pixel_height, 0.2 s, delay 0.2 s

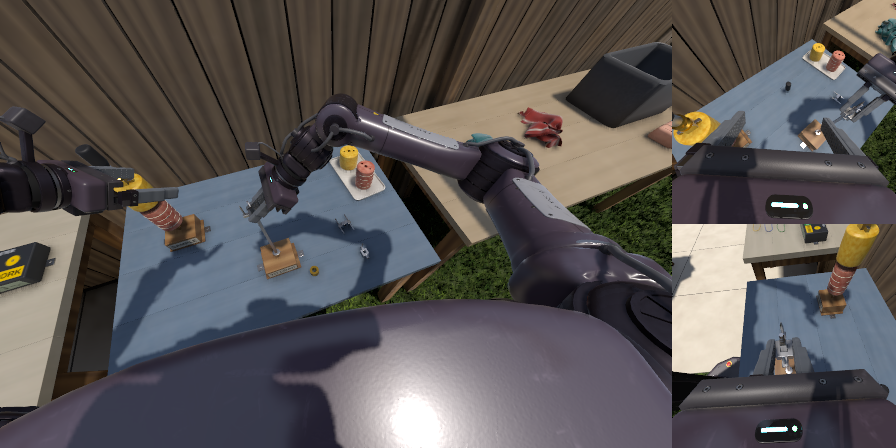R -191 436 289, -70 67 -26, -34 0 94, 23. L -370 339 294, 30 69 65, 91 0 -42, 110. Base. Camera 741, 0 86 51, 100 0 0

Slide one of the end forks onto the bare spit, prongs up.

R263230215500500500477 L147182402 B500500500
